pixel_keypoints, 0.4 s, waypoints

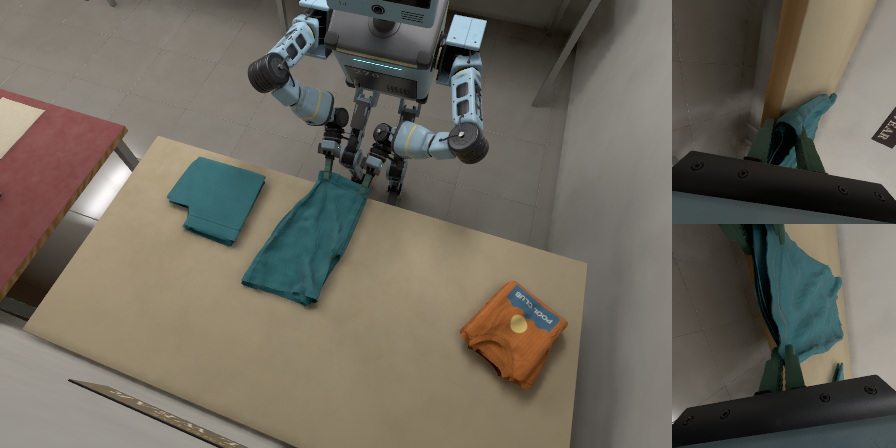R -31 -170 1457, -15 98 9, -21 6 -98, 5. L 96 -113 1427, -38 92 10, -18 3 -98, 29. Base. Camera 1239, -3 -45 -89

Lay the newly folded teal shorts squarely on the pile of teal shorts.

R495378500491428497490427504 L539402499525449506526450492 B500500500
